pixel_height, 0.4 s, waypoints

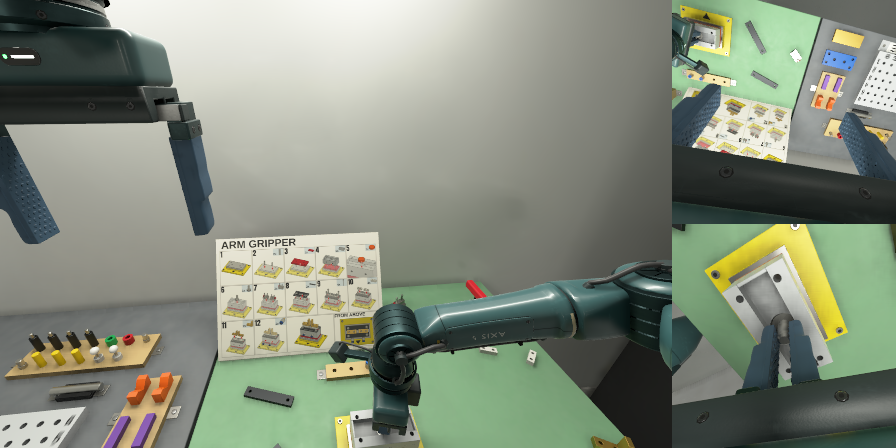R 82 504 260, 0 100 0, 15 0 99, 11. L -168 90 187, 0 100 0, -99 0 -11, 110. Base. Head -6 26. Camera 600, 0 44 90, 100 0 0

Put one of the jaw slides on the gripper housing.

R383417102500501498514 L121219511 B499500500
